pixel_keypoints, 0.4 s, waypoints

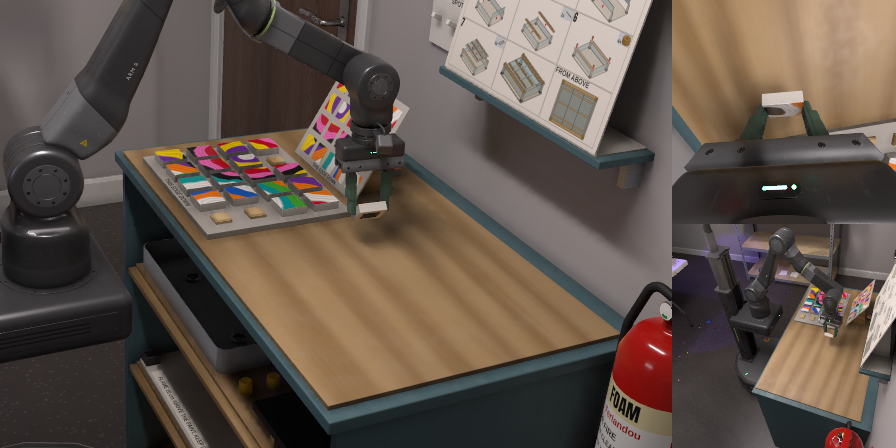R 56 -33 1903, -2 91 42, -95 11 -29, 49. Base. Camera 905, 7 -89 -45

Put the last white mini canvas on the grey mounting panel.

R506365508502460509480465496 B501500500
